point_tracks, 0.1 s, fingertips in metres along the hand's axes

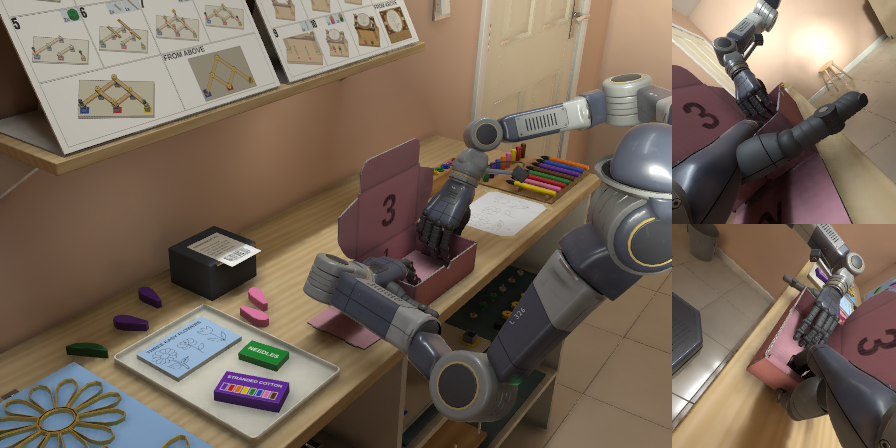R 223 54 1497, -2 84 54, -62 42 -66, 4, tips 15 44 121, 21 63 124, 4 63 124, -12 63 121, -28 65 109. L 110 148 1388, 20 64 74, -59 68 -43, 72, tips 123 -24 44, 22 -110 122, 4 -112 124, -13 -111 120, -33 -106 101. Base. Camera 727, 2 -90 -44
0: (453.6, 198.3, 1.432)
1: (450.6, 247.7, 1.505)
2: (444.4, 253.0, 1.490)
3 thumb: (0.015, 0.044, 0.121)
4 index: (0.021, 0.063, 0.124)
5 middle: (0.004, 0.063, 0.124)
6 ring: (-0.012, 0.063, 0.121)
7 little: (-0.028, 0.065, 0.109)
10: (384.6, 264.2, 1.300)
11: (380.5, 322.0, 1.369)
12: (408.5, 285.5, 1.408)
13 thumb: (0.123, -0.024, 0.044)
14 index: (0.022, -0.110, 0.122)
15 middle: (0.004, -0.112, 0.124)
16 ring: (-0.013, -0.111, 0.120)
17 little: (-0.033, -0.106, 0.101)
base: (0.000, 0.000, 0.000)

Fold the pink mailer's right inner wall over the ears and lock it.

0: (450.4, 203.8, 1.430)
1: (449.8, 251.2, 1.507)
2: (444.4, 256.2, 1.494)
3 thumb: (0.020, 0.071, 0.106)
4 index: (0.020, 0.047, 0.118)
5 middle: (0.005, 0.055, 0.121)
6 ring: (-0.012, 0.060, 0.120)
7 little: (-0.028, 0.065, 0.108)
10: (384.2, 267.0, 1.303)
11: (382.6, 322.2, 1.374)
12: (405.9, 291.8, 1.408)
14 index: (0.022, -0.104, 0.125)
15 middle: (0.003, -0.109, 0.126)
17 little: (-0.033, -0.105, 0.101)
